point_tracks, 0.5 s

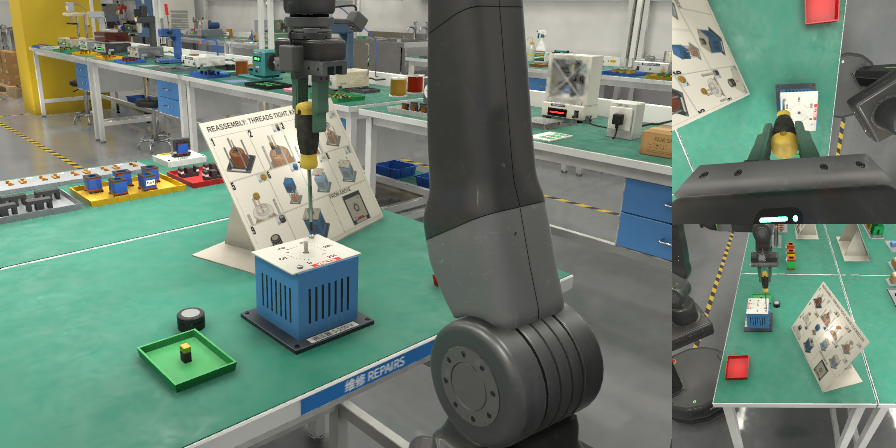R -39 -153 967, 0 95 32, 67 24 -70, 31. Base. Camera 469, 1 -95 -32
0: (308.6, 38.4, 0.928)
1: (298.7, 119.0, 0.985)
2: (320.3, 123.5, 0.949)
base: (0.000, 0.000, 0.000)

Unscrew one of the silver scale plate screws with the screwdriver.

0: (309.4, 46.0, 0.931)
1: (306.7, 125.7, 0.989)
2: (312.4, 130.8, 0.952)
